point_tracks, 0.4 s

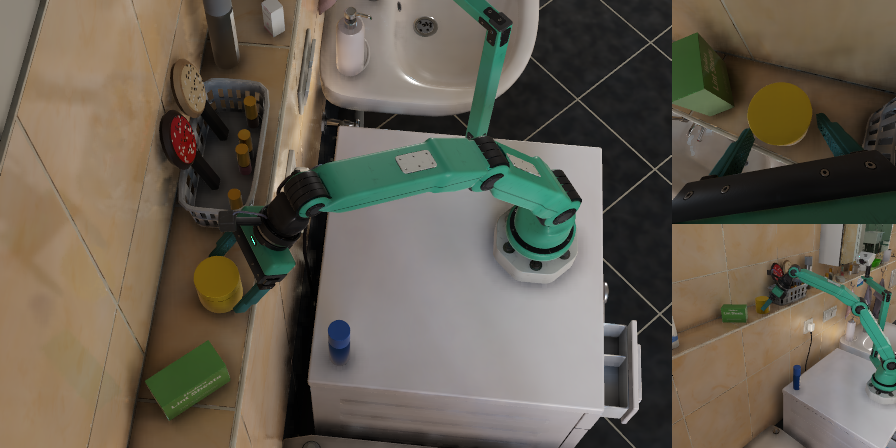R -165 87 1614, -56 59 58, -44 -81 40, 87. Camera 1969, -1 -44 -90
0: (269.5, 233.7, 1.545)
1: (242.7, 307.7, 1.593)
2: (215.5, 250.7, 1.635)

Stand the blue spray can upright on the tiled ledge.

0: (324.1, 225.3, 1.550)
1: (296.2, 296.8, 1.599)
2: (268.7, 249.4, 1.635)
